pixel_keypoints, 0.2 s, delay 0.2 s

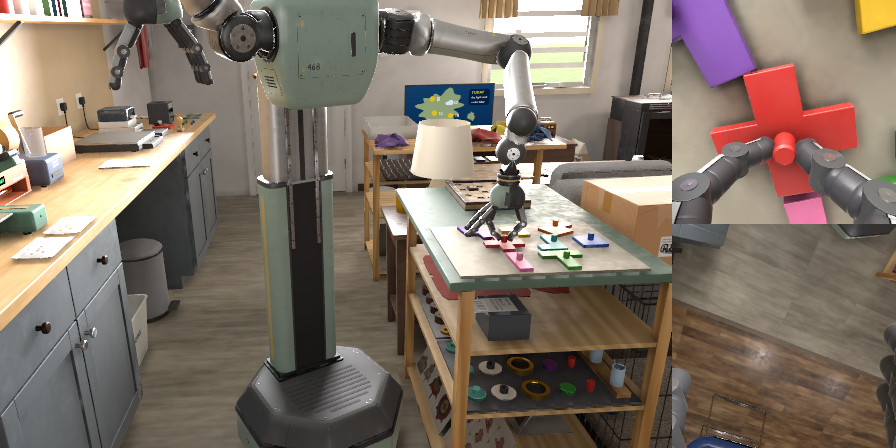R -297 -249 945, 2 94 33, 86 -19 47, 126, tips 0 -75 145, 23 74 147, 0 74 147, -23 74 147. L 462 31 1529, 3 94 33, 96 6 -26, 11, tips 0 16 145, 23 -100 131, 0 -13 146, -23 -97 134. Base. Camera 1365, -2 -94 -33

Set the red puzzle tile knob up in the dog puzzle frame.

R316167500281284500367276500 L669428504670492505662490503t500488495i500510508m500518492r500506505 B500500500
